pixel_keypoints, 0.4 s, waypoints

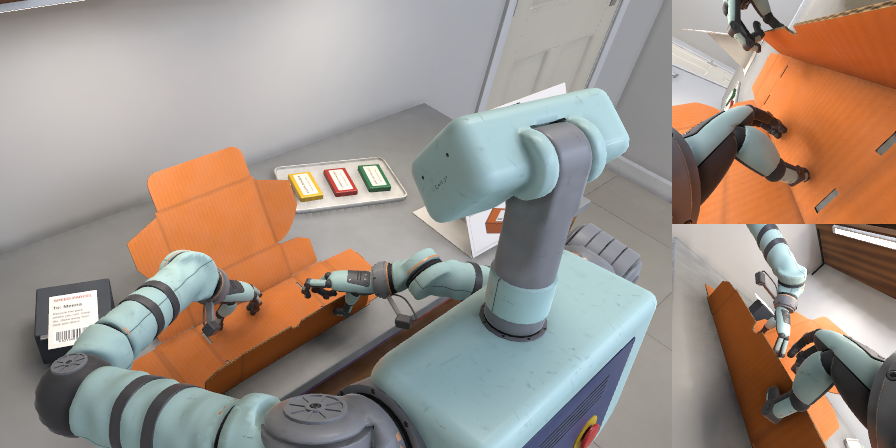R -30 149 1086, -58 59 56, -81 -51 -30, 33, tips 13 9 91, 13 71 92, 6 37 62. L -185 174 1106, -20 67 71, -77 34 -54, 57, tips 13 -5 105, 16 -74 105, 3 -75 105. Base. Camera 1669, 10 -77 -63

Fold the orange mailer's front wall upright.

R506557497502632502462611505t499482512i500518512m500500500 L406585506380658503417630506t500501500i501500501m500500500 B500500500
